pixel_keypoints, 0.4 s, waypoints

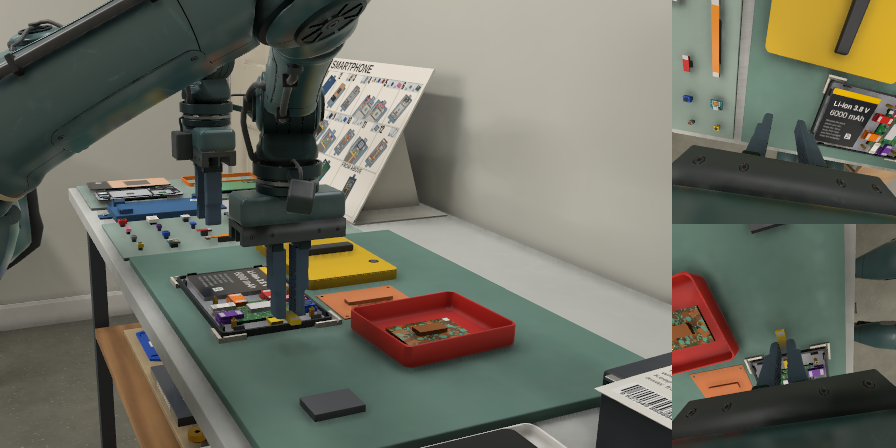R -51 84 818, -1 97 24, -91 9 -41, 10. L -175 -16 1075, -2 97 25, 42 23 -88, 32. Base. Camera 341, 2 -97 -25

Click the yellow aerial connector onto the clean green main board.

R433442567442597562425600568 L371352501378488500368477500 B500500500
